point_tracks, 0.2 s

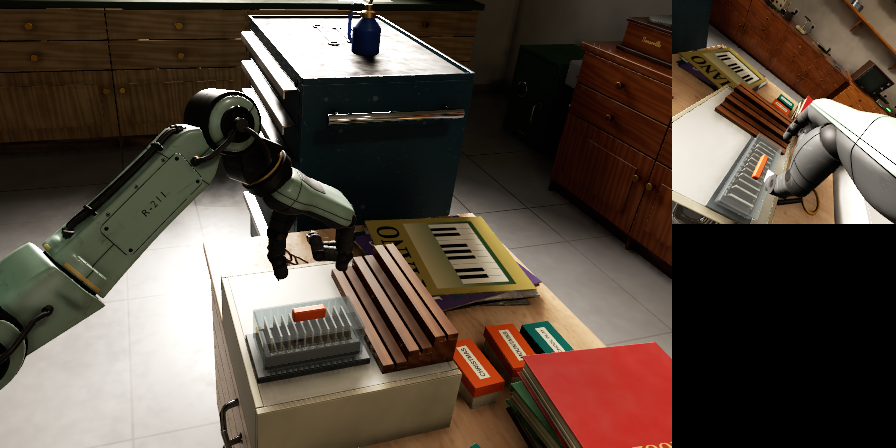R -33 57 848, -6 86 51, 95 -10 29, 46, tips 19 11 149, 20 101 150, 8 52 89, -13 48 79. Base. Camera 771, 7 -86 -51
0: (315.7, 188.5, 0.787)
1: (289.1, 266.0, 0.839)
2: (333.7, 260.3, 0.858)
3: (0.019, 0.011, 0.149)
4: (0.020, 0.101, 0.150)
5: (0.008, 0.052, 0.089)
6: (-0.013, 0.048, 0.079)
base: (0.000, 0.000, 0.000)

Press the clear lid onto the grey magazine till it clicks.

0: (316.2, 187.0, 0.787)
1: (289.4, 264.7, 0.838)
2: (334.1, 259.1, 0.858)
3: (0.019, 0.012, 0.149)
